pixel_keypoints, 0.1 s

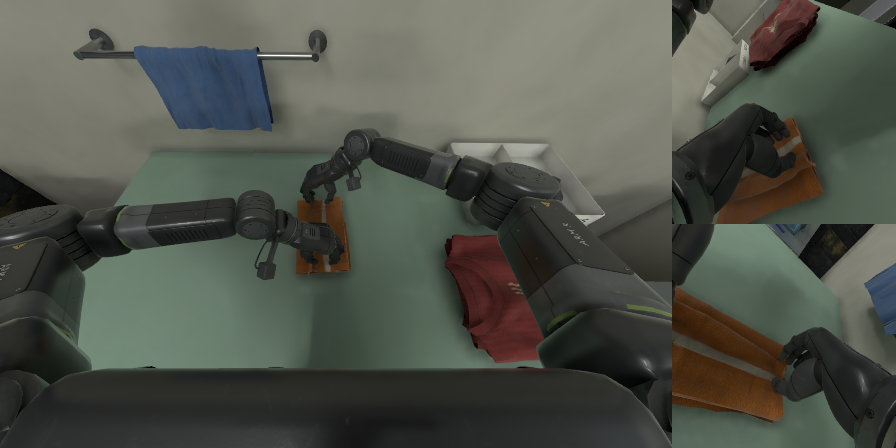R -48 -71 672, -3 54 84, -100 -5 0, 30, tips 15 26 124, 21 71 125, 4 71 125, -13 70 122, -28 73 109. L -34 92 568, 4 55 84, -99 10 -2, 27, tips 15 -27 123, 21 -68 125, 4 -70 125, -13 -69 122, -28 -72 109. Base. Head 0 54. Camera 575, 0 -55 -84

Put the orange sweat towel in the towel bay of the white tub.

R482424516489467513477467513t500503499i500497500m500499500r500500500l501499500 L480522522478556518492554518t501495499i500503500m500501500r500502500l500503500 B500500500 E500500
